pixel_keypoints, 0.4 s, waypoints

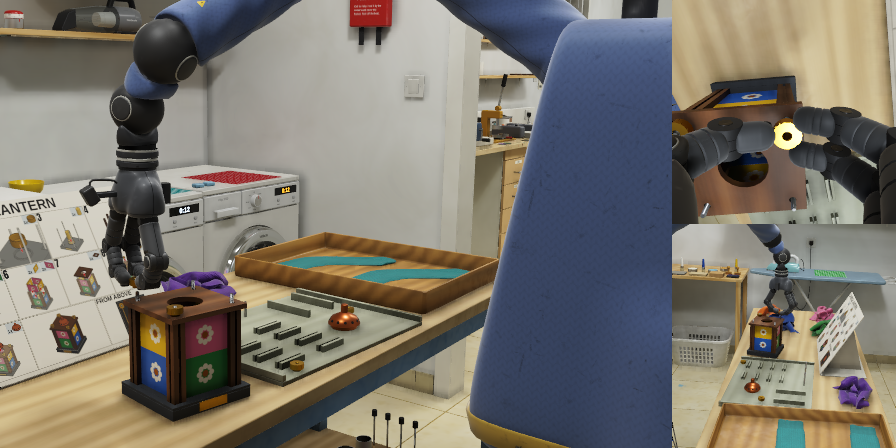R -296 91 1245, -4 98 19, -59 -18 79, 12, tips 0 -18 158, 15 16 160, -15 15 160. Camera 506, 2 -98 -19

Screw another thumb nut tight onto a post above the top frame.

R302482502305602505299597498t500503499i500495498m500498499
